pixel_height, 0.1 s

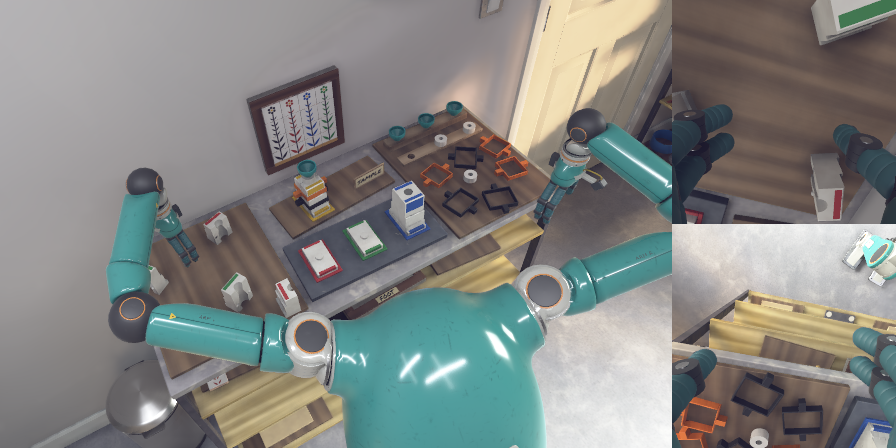R 454 935 807, 0 100 1, -73 1 -68, 99, tips 0 -59 145, 12 57 147, -12 57 147. L -469 976 752, 1 100 0, -69 1 73, 73, tips 0 45 146, 12 -45 147, -12 -45 147. Base. Camera 1117, -6 77 64, 100 8 0

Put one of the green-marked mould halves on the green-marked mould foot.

R555202182500500500501t500500500i500500500m500500500 L162251144500481501501t500501500i500500500m500500500 B500500500
